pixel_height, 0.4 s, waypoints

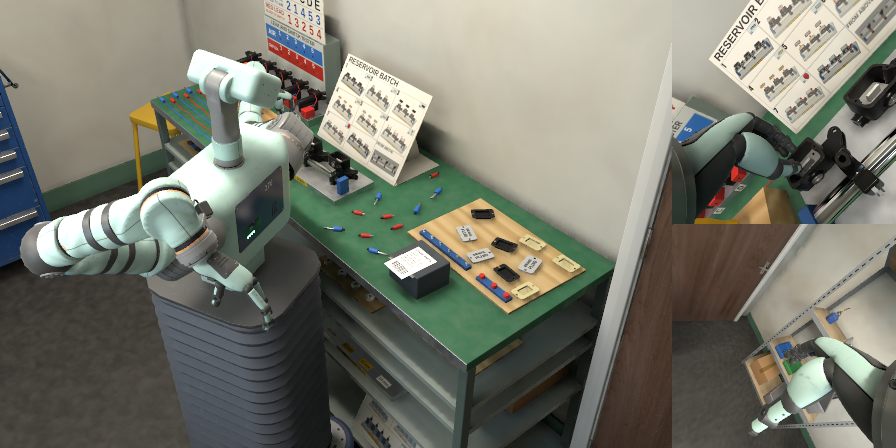R -180 779 811, 0 100 0, 88 0 -48, 81, tips 13 -10 103, 18 89 104, 3 90 105. L -218 1159 2130, 0 100 1, -82 0 -57, 13, tips 13 -26 106, 20 -48 105, 6 -54 107. Base. Camera 1284, -3 60 80, 100 4 0

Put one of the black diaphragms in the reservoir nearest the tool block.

R241310504 L285114132500500500495t500496499i500500500m500504498 B500500500
